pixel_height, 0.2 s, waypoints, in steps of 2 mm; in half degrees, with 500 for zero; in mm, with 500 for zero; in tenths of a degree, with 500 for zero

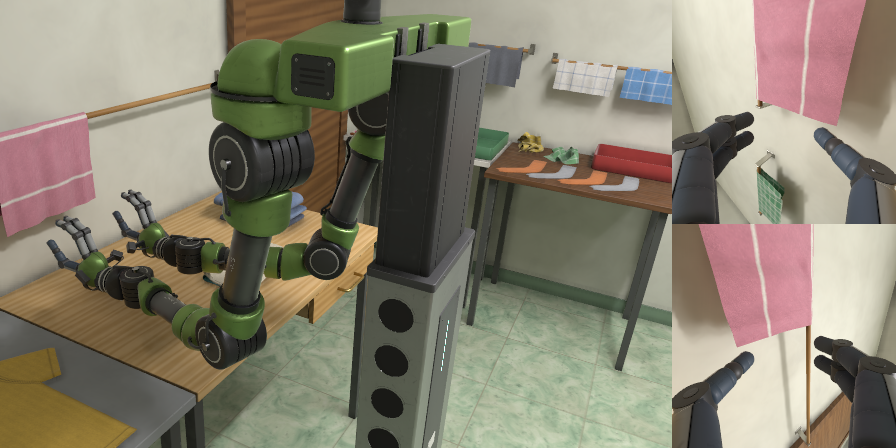R -518 615 1425, -69 -60 39, 53 -80 -29, 66, tips 0 -42 146, 12 41 147, -12 41 147. L -608 615 1246, -73 -60 32, -55 80 24, 66, tips 0 42 146, 12 -41 147, -12 -41 146. Base. Camera 1631, 2 41 91, 100 -5 0

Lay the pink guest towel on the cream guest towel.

R122205508500500500501t500499500i500500500m500501500 L057234507500500500501t500500500i500500500m500500500 B500500500
